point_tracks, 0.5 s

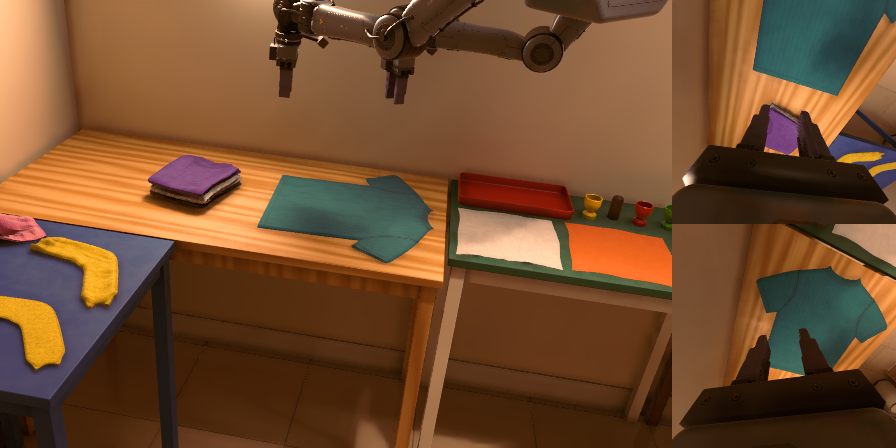R 161 -349 1822, -7 88 47, 37 46 -81, 42. L -133 -353 1747, -10 87 47, -2 47 -88, 40. Base. Camera 1628, 7 -88 -47
0: (398.8, 51.9, 1.765)
1: (388.7, 92.3, 1.847)
2: (398.7, 99.2, 1.797)
10: (287.4, 43.0, 1.690)
11: (283.3, 92.2, 1.721)
12: (285.3, 85.4, 1.774)
base: (0.000, 0.000, 0.000)

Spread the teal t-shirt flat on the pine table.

0: (396.4, 70.3, 1.788)
1: (386.5, 109.3, 1.870)
2: (396.4, 116.7, 1.820)
10: (286.6, 62.2, 1.714)
11: (282.5, 110.4, 1.744)
12: (284.5, 103.2, 1.797)
